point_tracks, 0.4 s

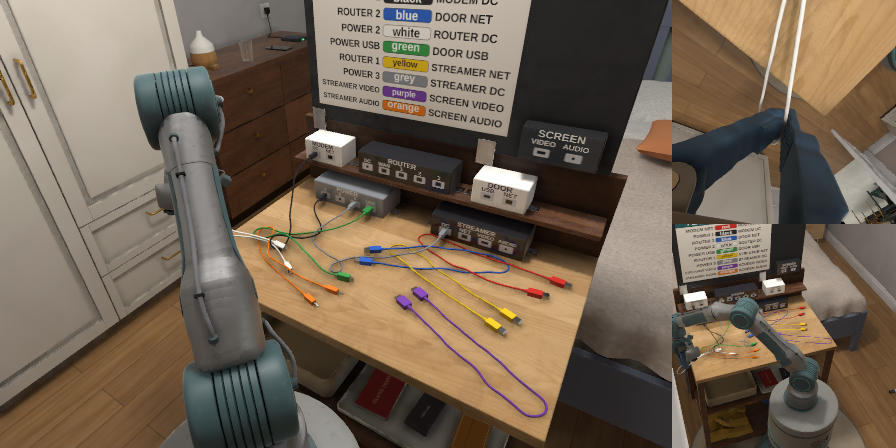R -340 17 1085, -6 93 36, -19 35 -92, 0. Base. Camera 645, -5 -83 -56
0: (193.6, 182.7, 1.041)
1: (198.1, 228.4, 1.094)
2: (194.2, 231.4, 1.076)
base: (0.000, 0.000, 0.000)

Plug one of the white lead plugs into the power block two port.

0: (181.1, 196.1, 1.014)
1: (186.4, 242.3, 1.067)
2: (183.1, 245.7, 1.048)
